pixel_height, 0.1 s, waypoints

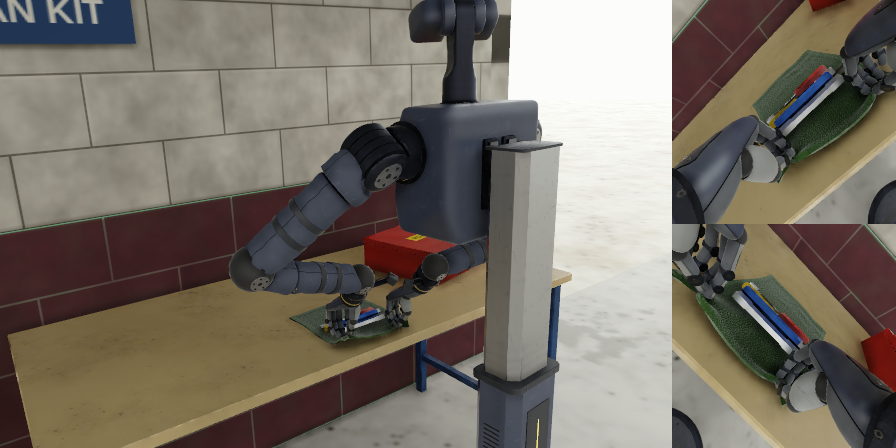R 151 682 1439, -3 100 2, -74 -4 67, 0, tips 16 45 120, 21 60 124, 4 59 124, -13 57 122, -28 59 109. L 5 656 1336, -1 100 2, 42 2 -91, 0, tips 17 -51 120, 24 -55 126, 5 -53 124, -13 -49 121, -28 -52 109. Base. Camera 697, -1 25 97, 100 4 0

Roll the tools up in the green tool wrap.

R398324009499500498500t502518492i500485495m500495498r500499500l500499500 L348333040500500500500t501482490i496516493m500506497r500499500l500500500 B500500501
